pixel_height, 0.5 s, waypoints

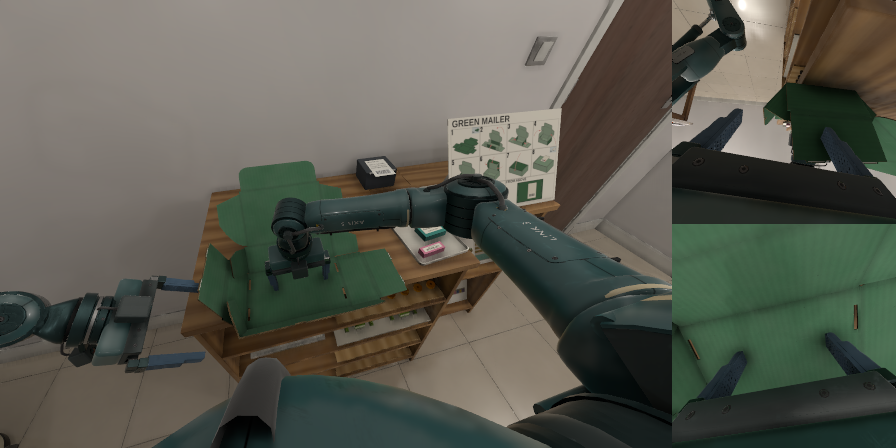R -85 484 337, -2 100 8, 97 0 26, 110. L -240 402 196, 74 60 29, -26 -14 96, 110. Base. Head -15 42. Camera 499, 0 67 74, 100 0 0

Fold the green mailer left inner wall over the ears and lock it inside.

R303277018496505500501 L178335064503501490500
